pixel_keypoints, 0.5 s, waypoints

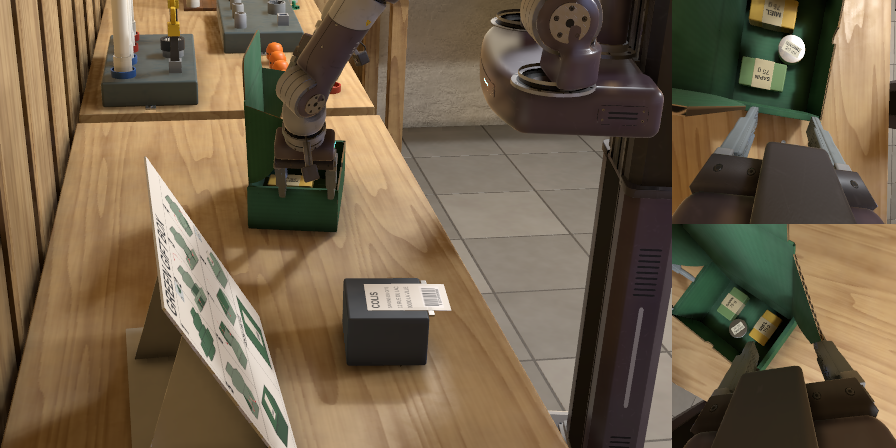R -71 -237 1988, -45 90 1, -66 -33 67, 79. L -49 -61 1766, 1 63 77, 100 4 -5, 71. Base. Camera 1568, 2 -91 -42

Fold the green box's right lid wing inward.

R497242478486337479453319477 L469379504500455503444452503 B500500500
